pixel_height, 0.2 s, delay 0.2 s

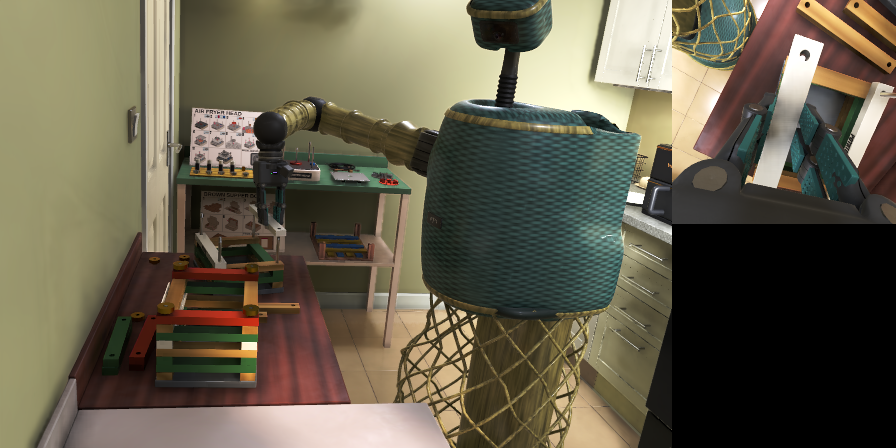R -133 445 1501, 7 99 -16, -91 0 -41, 27. Base. Camera 626, 2 29 96, 100 -9 0

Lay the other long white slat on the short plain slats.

R269218177500500500473 B500500500
